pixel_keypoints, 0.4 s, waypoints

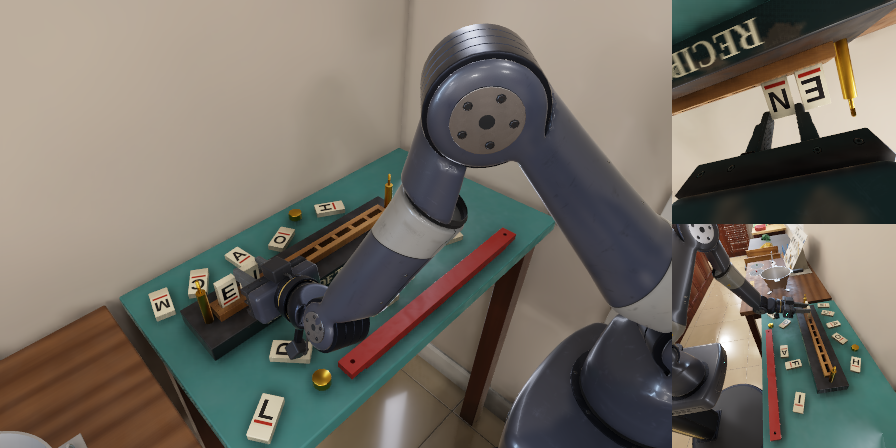R -142 76 754, -64 -23 73, -75 41 -52, 33. Camera 626, -3 -78 -62

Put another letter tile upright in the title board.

R455604501431554506397582495
